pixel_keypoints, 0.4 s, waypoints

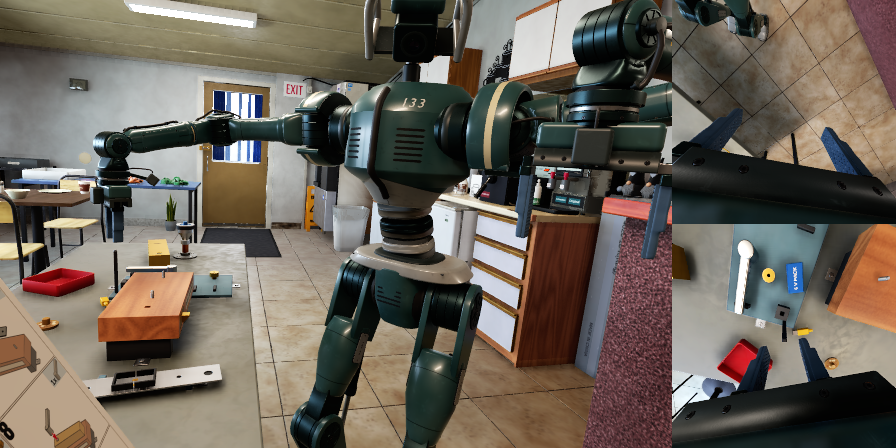R -522 26 951, -7 98 17, 68 17 -71, 41. L 272 13 447, -6 98 17, 79 16 -60, 110. Base. Camera 373, 7 -98 -17

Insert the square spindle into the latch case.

R278454503279527499280533507 L761351500 B500500500
